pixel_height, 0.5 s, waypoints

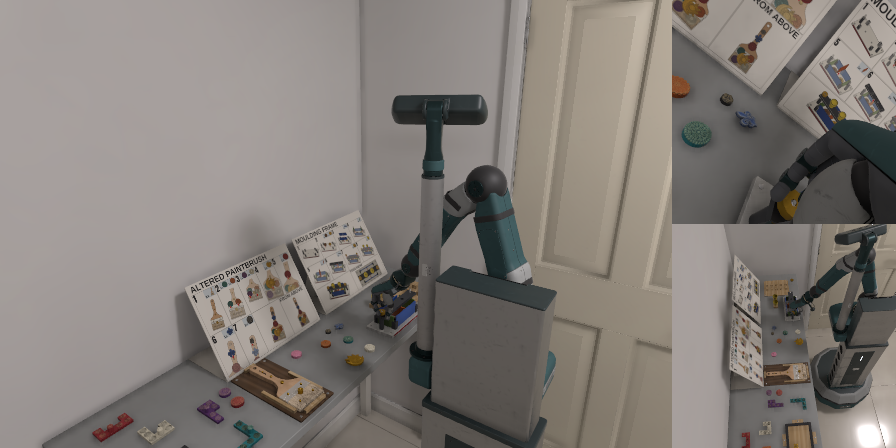R 128 787 1343, 0 100 0, -67 0 75, 12, tips 15 25 125, 18 61 124, 6 43 74. Base. Camera 870, -1 33 94, 100 3 0

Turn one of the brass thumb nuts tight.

R382310083500503500514t501501500i486527500m500500499 B500500500
